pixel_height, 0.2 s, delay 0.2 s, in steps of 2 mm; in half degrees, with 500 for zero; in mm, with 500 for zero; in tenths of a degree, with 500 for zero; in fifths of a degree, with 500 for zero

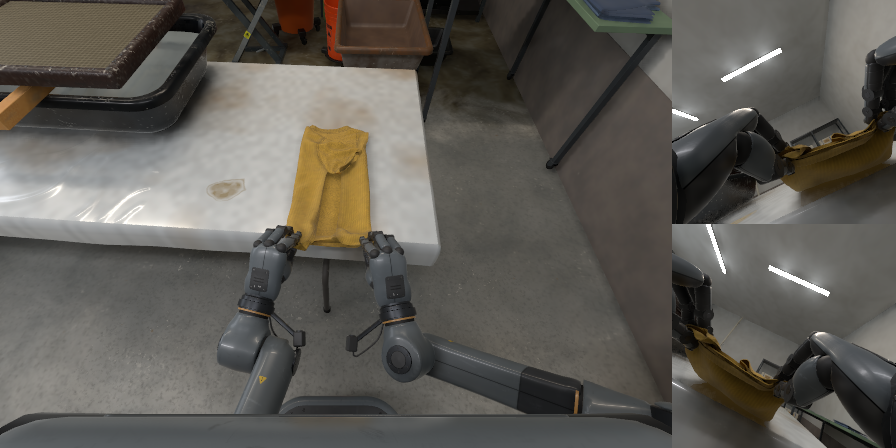R 63 532 325, -23 39 89, 2 -92 40, 0, tips 16 36 124, 24 50 125, 6 52 126, -13 48 121. L -86 528 334, 30 38 87, 0 92 -40, 0, tips 15 -35 124, 24 -51 125, 6 -52 126, -13 -47 121. Base. Head 0 55. Camera 1324, 0 82 57, 100 0 0

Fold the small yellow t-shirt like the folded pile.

R367235411480500501500t507540479i498475487m500485492r500500500 L291230414480500501499t507458478i498525488m500515492r500500500 B500500500 E501500
